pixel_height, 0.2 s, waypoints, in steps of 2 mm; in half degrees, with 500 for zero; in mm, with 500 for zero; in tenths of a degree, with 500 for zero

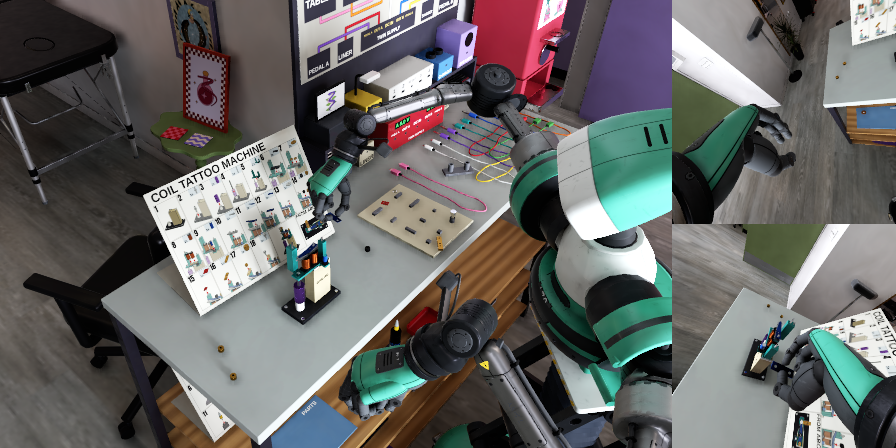R -9 864 1035, 7 99 -14, -79 -3 -62, 3, tips 18 33 107, 19 58 108, 6 44 66, -10 42 58, -21 41 53. L 57 753 494, 0 100 0, 99 0 -11, 21, tips 15 -29 124, 24 -65 125, 6 -65 126, -10 -40 66, -21 -40 59. Base. Camera 1950, 0 65 76, 100 0 0

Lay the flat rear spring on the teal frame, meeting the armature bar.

R330220544499520500497t500504498i501496498m500500500r499499500l500500500 L375402599500500500501t500500500m500500500r500500500l500500500 B500500500
